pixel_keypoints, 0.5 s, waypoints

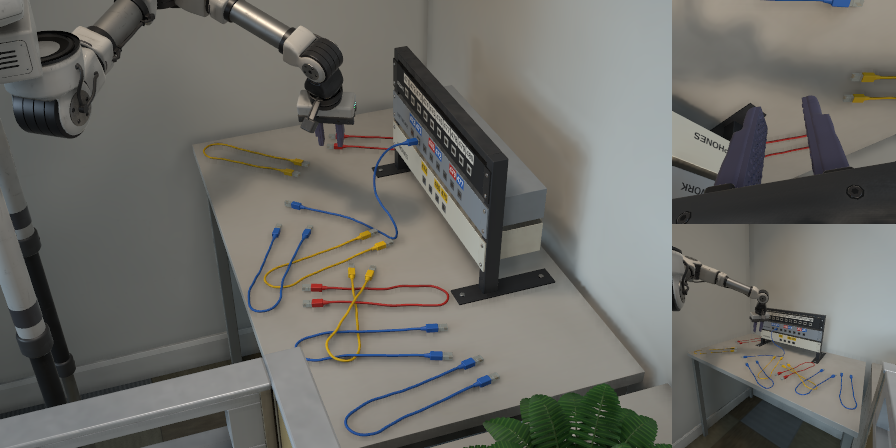R -10 -175 1842, 8 58 81, -99 -7 14, 28. Base. Camera 1111, -4 -81 -58

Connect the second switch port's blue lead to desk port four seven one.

R481338515486394519466402507 B500500500
